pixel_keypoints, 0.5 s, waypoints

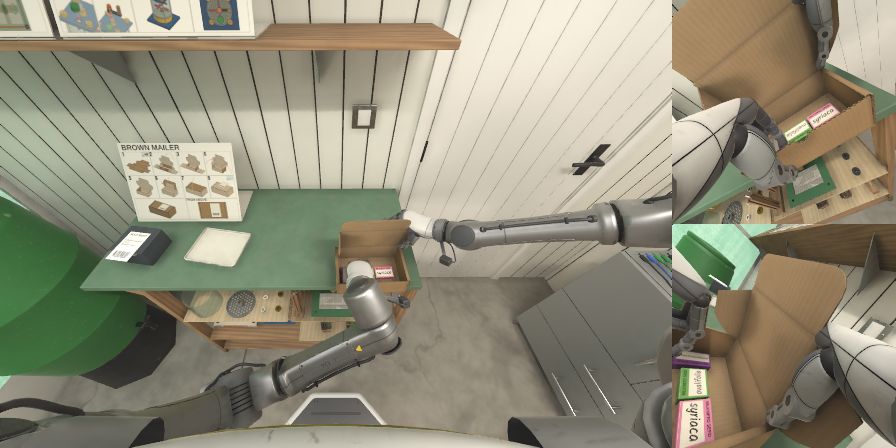R 172 37 740, -41 38 83, -71 -70 -4, 57, tips 10 1 134, 16 101 135, 7 47 81, -11 43 71. L 79 183 689, 4 58 81, 6 81 -58, 19, tips 15 -26 134, 17 -76 135, 7 -47 80, -11 -44 71. Base. Head 0 48. Camera 695, 0 -67 -74

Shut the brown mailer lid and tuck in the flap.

R578494501559526501545505501t500501500m500500499r500500500 L528566505526599508524584500t501495500i500504500m500500500r500500501 B500500500
